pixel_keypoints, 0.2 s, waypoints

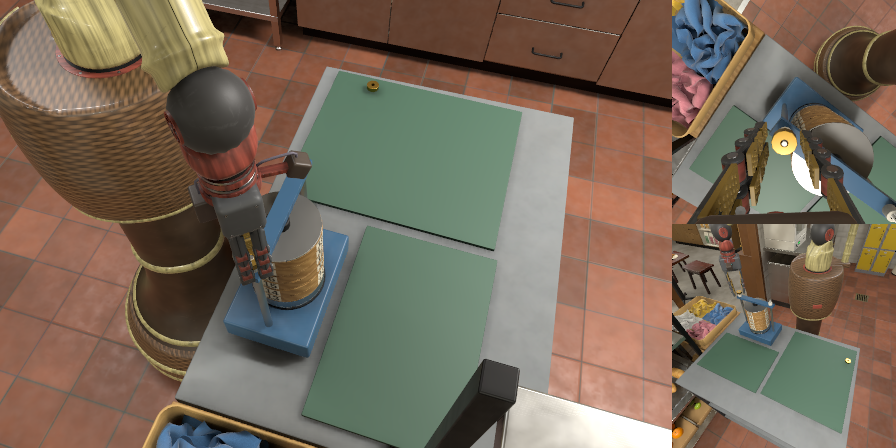R -119 43 753, 0 55 84, -37 -78 51, 38. Base. Camera 959, 0 -54 -84

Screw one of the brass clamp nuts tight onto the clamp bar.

R399472501429562508398529494 B500500500
